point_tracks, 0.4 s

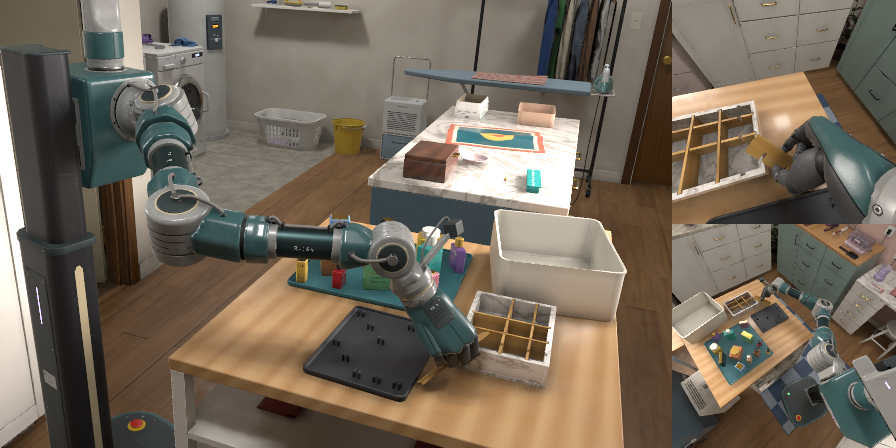R 199 203 1028, 24 59 77, 55 57 -61, 7, tips 16 31 124, 16 62 125, 7 43 71, -10 40 63, -21 39 57. Base. Camera 618, 4 -93 -37
0: (450.4, 312.9, 0.935)
1: (452.3, 342.9, 1.036)
2: (463.4, 354.3, 1.019)
3: (0.016, 0.031, 0.124)
4: (0.016, 0.062, 0.125)
5: (0.007, 0.043, 0.071)
6: (-0.010, 0.040, 0.063)
7: (-0.021, 0.039, 0.057)
base: (0.000, 0.000, 0.000)

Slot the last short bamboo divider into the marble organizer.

0: (450.9, 298.8, 0.939)
1: (456.8, 335.9, 1.032)
2: (464.3, 344.4, 1.018)
3: (0.015, 0.037, 0.125)
4: (0.016, 0.056, 0.126)
5: (0.007, 0.043, 0.074)
6: (-0.010, 0.040, 0.066)
7: (-0.021, 0.039, 0.059)
